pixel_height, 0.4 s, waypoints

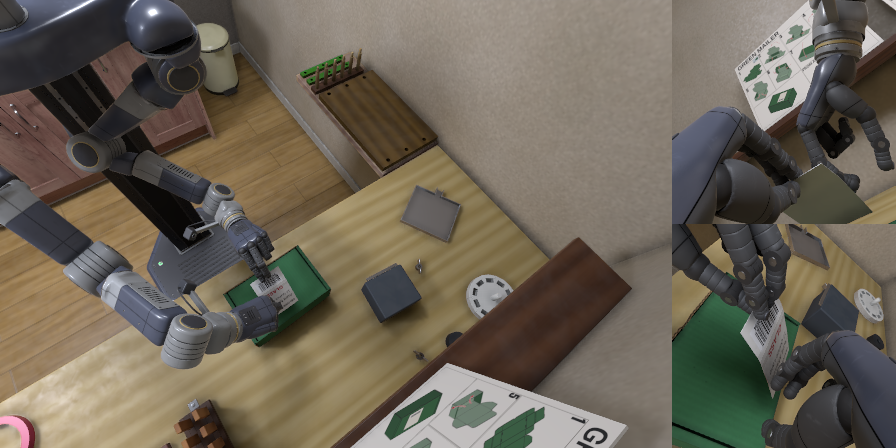R -118 801 130, -2 100 -1, 84 2 55, 26, tips 15 26 124, 24 67 125, 6 67 125, -10 41 66, -21 39 59. L -113 764 220, 54 47 -70, -29 88 37, 0, tips 15 -40 123, 23 -49 125, 7 -50 124, -10 -43 56, -22 -42 51. Base. Camera 953, 7 90 42, 100 -7 0

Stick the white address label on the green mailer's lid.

R270310141500501500499t500501499i501501501m500500500r500500500l500500500 L263278151500500500500t502483493i497511495m498508495r500500500l500500500
